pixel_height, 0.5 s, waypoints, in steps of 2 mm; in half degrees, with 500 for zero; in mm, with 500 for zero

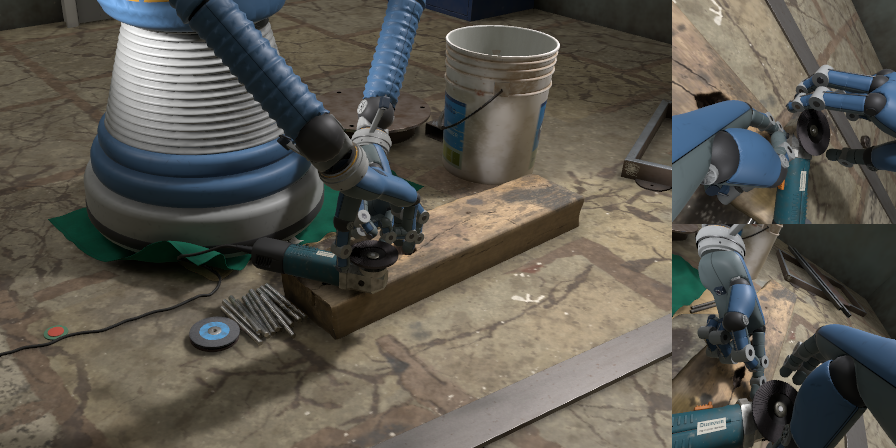R 87 789 1308, 0 100 1, 84 -1 54, 120, tips 26 2 198, 42 148 200, 11 148 200, -18 65 106. L 18 801 1412, -66 26 -70, -64 -68 35, 0, tips 55 -124 151, 50 -176 194, 10 -65 103, -18 -60 95. Camera 976, 1 49 87, 100 -1 0

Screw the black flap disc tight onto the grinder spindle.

R374248093500500500477t500511500i500489500m500486500r500500500 L338227087500500500500t500500500i500500500m500500500r500500500
